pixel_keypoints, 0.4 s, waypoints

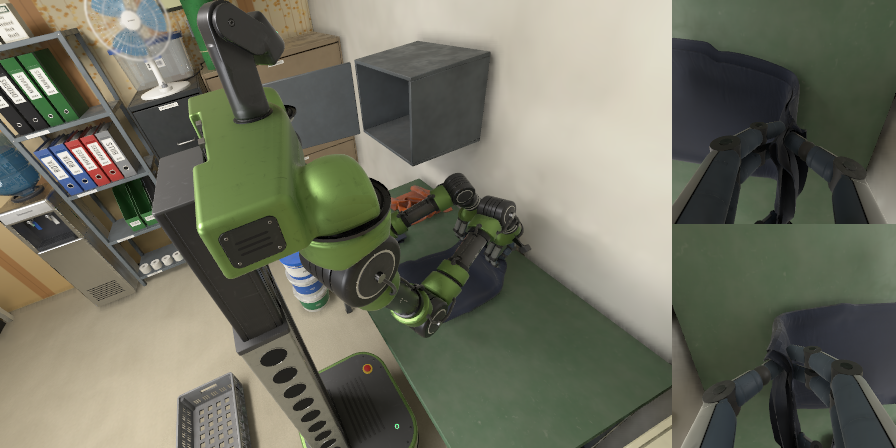R 523 117 984, 10 78 62, -92 31 -24, 1, tips 0 -7 142, 12 10 146, -12 11 146. L 465 45 1089, 10 78 61, 92 -31 24, 0, tips 0 9 143, 12 -7 146, -12 -7 145. Base. Camera 935, -18 -76 -63

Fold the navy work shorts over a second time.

R663505472656548473653550475t500519489i500482491m500481491 L627472476625512478620515478t500479488i500518491m500515493 B500500500
